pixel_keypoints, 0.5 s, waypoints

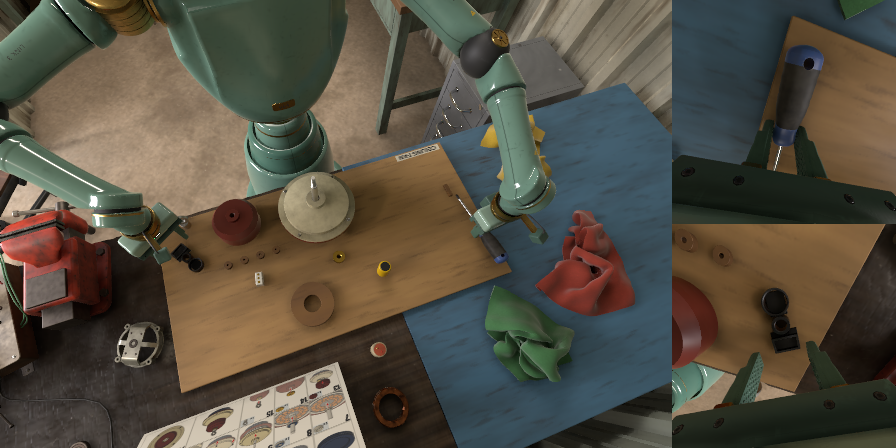R -383 50 781, 0 37 93, -60 75 -29, 55. L 361 14 822, 0 38 92, -91 38 -16, 26. Base. Camera 801, 0 -38 -93

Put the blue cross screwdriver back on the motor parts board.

R310505512347516509326549511 L667477501640510504647505499 B500500500
